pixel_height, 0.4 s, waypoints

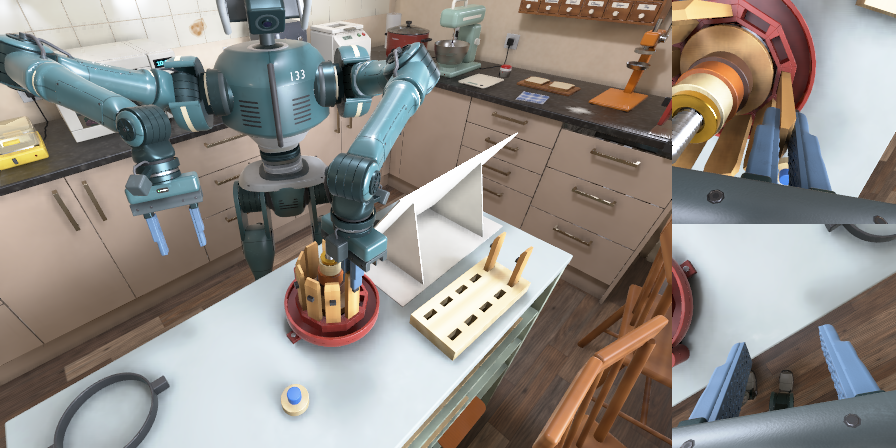R -289 414 468, 11 95 -29, -94 0 -35, 55. L 20 462 419, 0 100 -1, 64 -1 -77, 9. Base. Camera 617, -1 63 78, 100 2 0

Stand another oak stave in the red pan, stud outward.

L351284137500500500491 B500500500
